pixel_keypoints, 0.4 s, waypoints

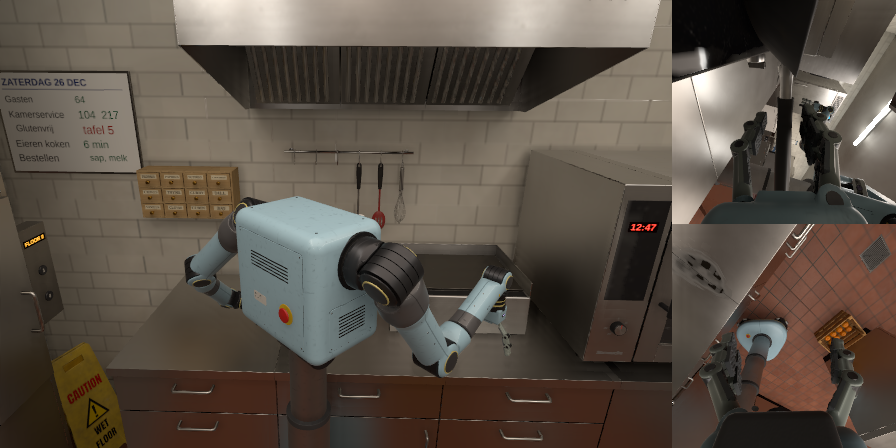R 466 375 1264, -1 95 33, 69 24 -69, 104. L -205 339 1611, 98 20 -7, 18 -97 -15, 45. Camera 963, 1 -95 -33

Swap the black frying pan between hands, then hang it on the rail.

R654629500 L418617500448622502447631498
